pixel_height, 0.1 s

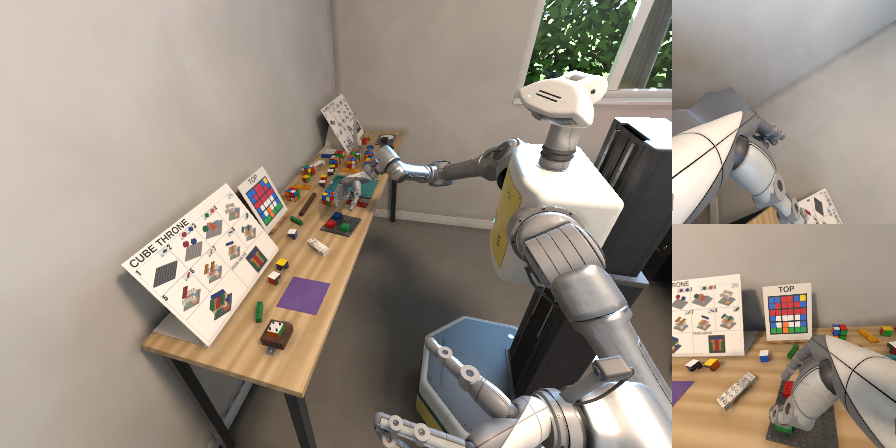R -9 596 991, -31 77 -55, -87 0 49, 25, tips 14 22 134, 16 80 136, 7 47 80, -11 44 71. L 70 383 204, -77 -5 64, 64 -12 76, 104, tips 9 10 133, 25 -112 135, 6 -113 135, -11 -113 131. Base. Camera 711, -4 56 82, 100 7 0

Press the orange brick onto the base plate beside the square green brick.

R343205115t500500500i500500500m500500500r500500499 L411381328500500500500 B501498500
